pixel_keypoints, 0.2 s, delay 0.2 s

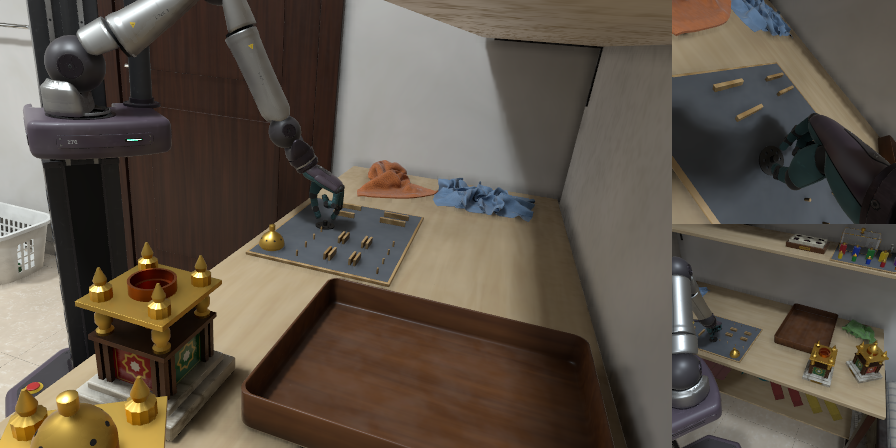R -25 -26 1232, -8 93 37, 100 6 7, 12, tips 15 27 124, 15 66 126, 6 43 75, -10 40 67, -21 39 60. Camera 472, 8 -93 -37

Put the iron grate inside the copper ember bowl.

R493424504484490504493491504t500500500i500500500m501500500r500500500l500500500
